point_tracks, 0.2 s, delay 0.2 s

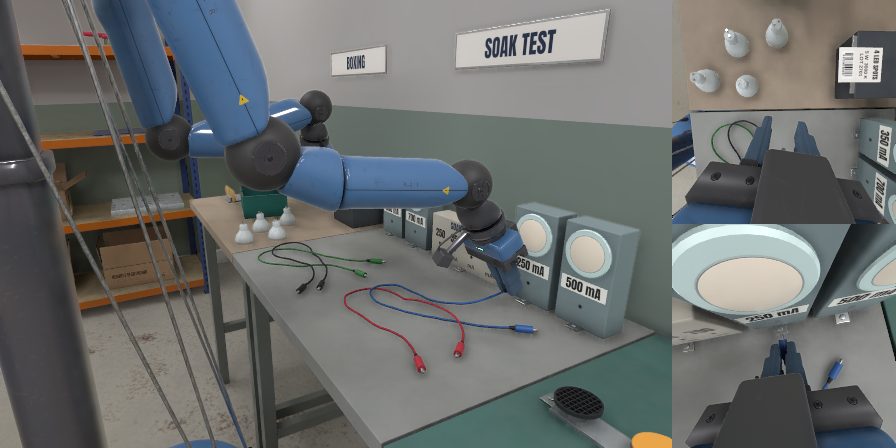R 308 106 805, 47 75 46, 43 26 -86, 10. L -60 -83 1154, -6 81 59, 96 -10 24, 34. Base. Camera 392, -2 -96 -29
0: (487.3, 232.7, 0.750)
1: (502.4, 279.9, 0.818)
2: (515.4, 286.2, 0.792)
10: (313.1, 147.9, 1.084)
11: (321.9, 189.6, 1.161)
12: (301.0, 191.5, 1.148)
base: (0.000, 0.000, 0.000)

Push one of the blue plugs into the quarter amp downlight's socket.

0: (488.3, 232.2, 0.754)
1: (504.9, 280.1, 0.818)
2: (513.6, 284.2, 0.801)
10: (312.9, 148.9, 1.081)
11: (321.7, 190.7, 1.158)
12: (300.7, 192.3, 1.146)
